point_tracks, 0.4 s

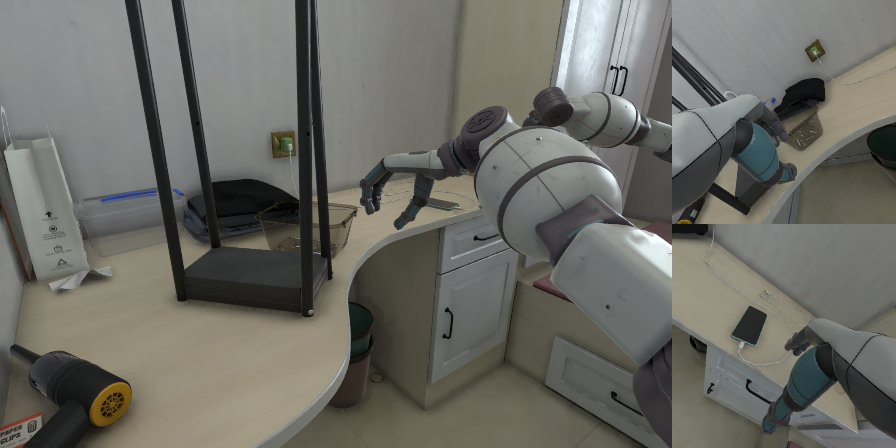R 508 -138 1221, 1 94 34, -60 -27 75, 119, tips 21 -14 152, 30 130 154, 6 130 155. L 105 -25 804, -34 81 48, 76 53 -36, 42, tips 22 -25 154, 30 -88 154, 6 -88 155. Camera 1168, -1 -94 -34
0: (503.2, 139.8, 1.180)
1: (519.2, 183.0, 1.169)
2: (478.3, 174.8, 1.273)
3: (0.021, -0.014, 0.152)
4: (0.030, 0.130, 0.154)
5: (0.006, 0.130, 0.155)
10: (411.4, 159.1, 0.747)
11: (398.5, 219.1, 0.793)
12: (373.8, 203.1, 0.815)
13: (0.022, -0.025, 0.154)
14: (0.030, -0.088, 0.154)
15: (0.006, -0.088, 0.155)

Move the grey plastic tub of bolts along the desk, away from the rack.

10: (382.0, 156.6, 0.823)
11: (370.0, 210.1, 0.873)
12: (347.9, 197.2, 0.884)
13: (0.022, -0.028, 0.154)
14: (0.030, -0.088, 0.155)
